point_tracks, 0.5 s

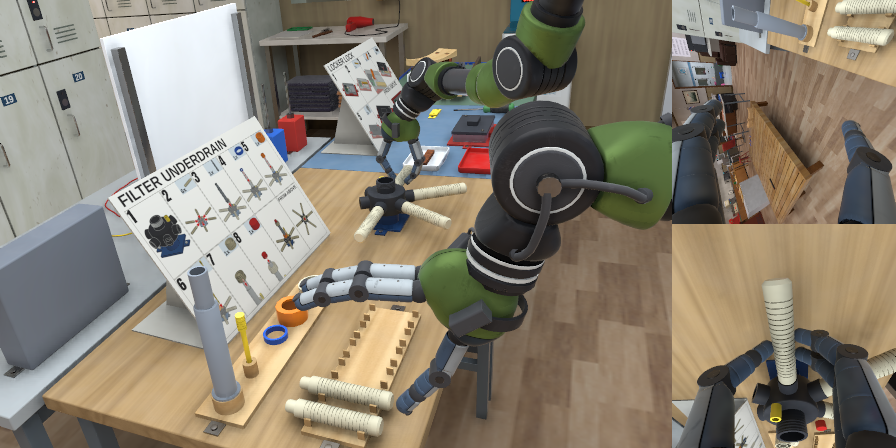R 154 -114 1346, 5 93 36, 92 9 -37, 21, tips 0 -19 145, 12 18 147, -12 19 147. L 25 115 529, -75 49 44, 62 74 24, 126, tips 0 75 145, 12 -74 147, -12 -74 147. Base. Camera 590, -10 -89 -45
0: (399.3, 124.7, 1.304)
1: (391.8, 174.6, 1.354)
2: (408.4, 175.5, 1.339)
3: (0.000, -0.019, 0.145)
4: (0.012, 0.018, 0.147)
5: (-0.012, 0.019, 0.147)
10: (472.8, 291.3, 0.476)
11: (408.3, 399.4, 0.547)
12: (312.3, 290.9, 0.511)
13: (0.000, 0.075, 0.145)
14: (0.012, -0.074, 0.147)
15: (-0.012, -0.074, 0.147)
base: (0.000, 0.000, 0.000)

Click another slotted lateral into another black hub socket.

0: (399.2, 124.7, 1.302)
1: (389.5, 174.5, 1.355)
2: (410.4, 175.7, 1.336)
3: (0.000, -0.024, 0.145)
4: (0.012, 0.024, 0.146)
5: (-0.012, 0.023, 0.146)
10: (473.2, 291.1, 0.476)
11: (408.6, 399.1, 0.547)
12: (312.6, 290.7, 0.511)
